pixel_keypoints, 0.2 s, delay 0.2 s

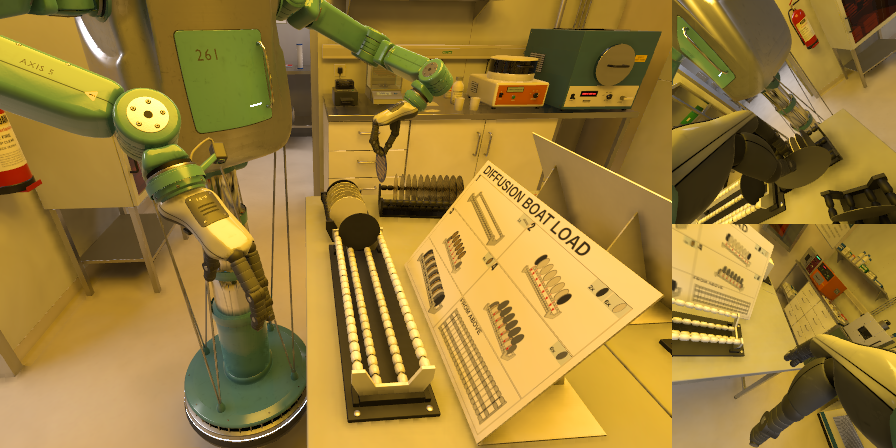R -129 88 459, -1 87 50, 75 33 -57, 96, tips 15 -12 123, 21 106 124, 4 106 125. L 127 -202 984, -9 86 50, 97 -3 24, 0, tips 15 -41 124, 20 -52 125, 4 -53 125. Base. Camera 517, 1 -87 -50

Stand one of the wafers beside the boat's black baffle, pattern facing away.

R385477500 L544321451539391456534392450t501491497i500506498m500503499 B500500500
